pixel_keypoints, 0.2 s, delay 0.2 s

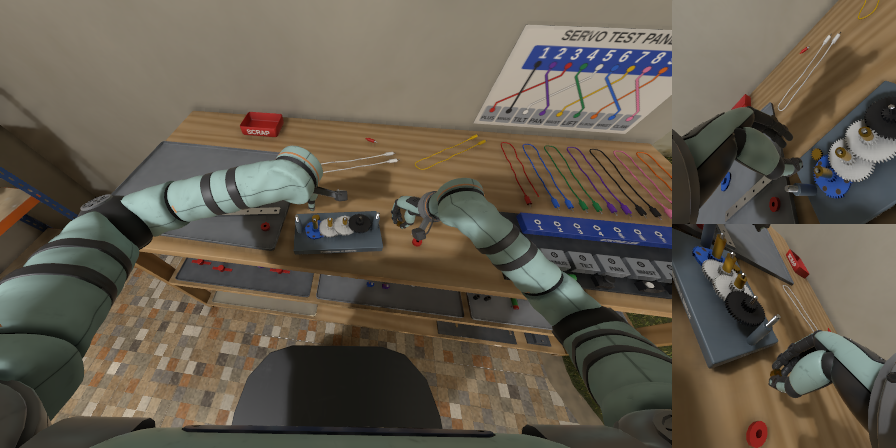R 172 -4 599, 0 57 82, -45 -73 51, 6, tips 13 29 104, 20 49 105, 5 47 105. L -59 -57 559, 0 57 82, 5 82 -57, 25, tips 13 -21 104, 20 -59 105, 5 -58 105. Base. Head 1 48. Camera 553, 0 -57 -82

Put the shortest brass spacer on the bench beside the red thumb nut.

R572470572563514565559507558t501507498i499494498m500498499 L509423496507490493506465501t500500500i500500500m500501499 B500500500
